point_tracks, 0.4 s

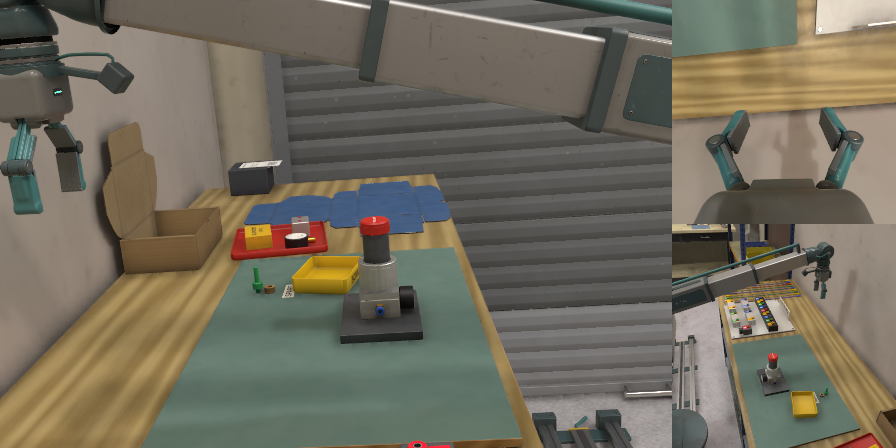R -299 -27 776, 8 96 26, -10 27 -96, 88. Camera 447, -8 -96 -26
0: (30.3, 82.5, 0.745)
1: (74.1, 186.2, 0.828)
2: (26.2, 210.5, 0.725)

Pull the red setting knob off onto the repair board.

0: (112.3, 74.5, 0.798)
1: (154.3, 174.3, 0.866)
2: (102.0, 191.4, 0.793)
